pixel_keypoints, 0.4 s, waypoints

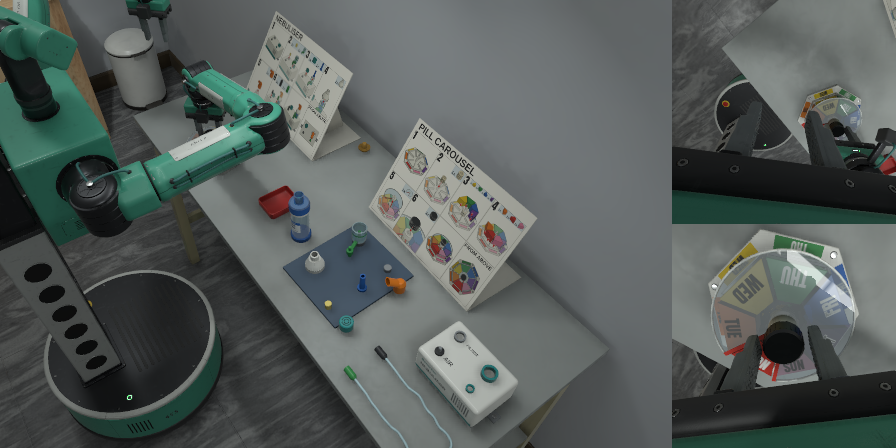R -381 -272 1748, -1 66 75, 99 10 -7, 47. L -524 -550 1686, 0 66 75, 99 13 -11, 44. Base. Camera 1239, 1 -65 -76

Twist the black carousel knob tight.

R367317500367367497382364503 L311161500332220500311217500 B500500500
